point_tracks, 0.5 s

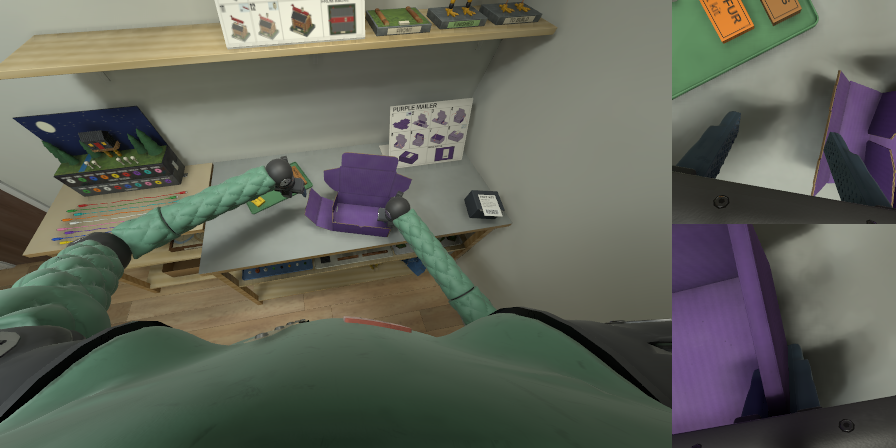R 235 -15 1019, 5 19 98, 99 11 -7, 9. L -173 -128 935, 6 19 98, 99 11 -8, 76. Base. Camera 888, 0 -51 -86
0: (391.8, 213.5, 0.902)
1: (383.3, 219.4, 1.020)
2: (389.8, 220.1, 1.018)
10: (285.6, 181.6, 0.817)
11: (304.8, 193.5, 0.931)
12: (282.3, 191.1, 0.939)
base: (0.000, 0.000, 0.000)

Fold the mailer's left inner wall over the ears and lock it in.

0: (391.5, 213.9, 0.902)
1: (384.2, 219.6, 1.021)
2: (388.6, 220.0, 1.020)
10: (293.8, 189.0, 0.849)
11: (311.1, 199.6, 0.963)
12: (289.3, 197.3, 0.970)
